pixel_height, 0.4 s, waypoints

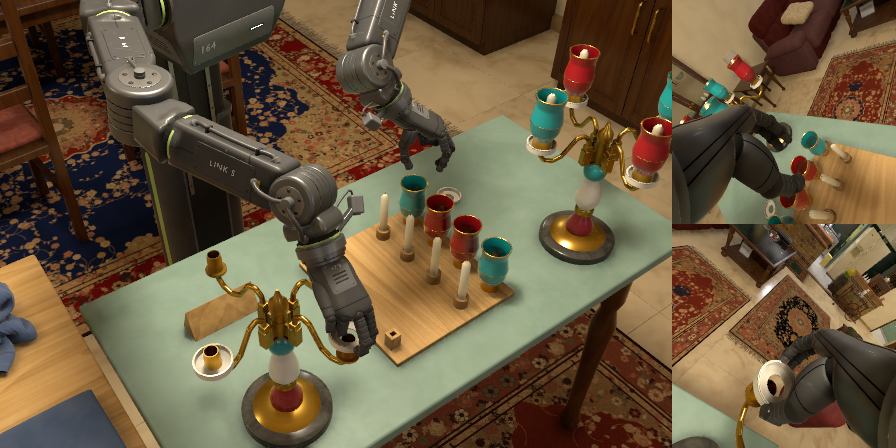R 14 776 649, -2 100 2, 54 3 -84, 49, tips 12 8 105, 20 69 106, 5 70 105, -9 35 48, -18 35 43. L 144 761 998, 4 100 -1, -100 4 0, 37, tips 12 -14 104, 20 -64 105, 5 -64 105, -8 -34 55, -18 -33 50. Base. Camera 1090, 0 67 74, 100 1 0

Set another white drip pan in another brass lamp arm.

R348330312500500500485t500513499i499493500m500495499r500500500l501499501 L423163330500500500501t500500500i500501500m500500500r500500500l500500500 B500500500
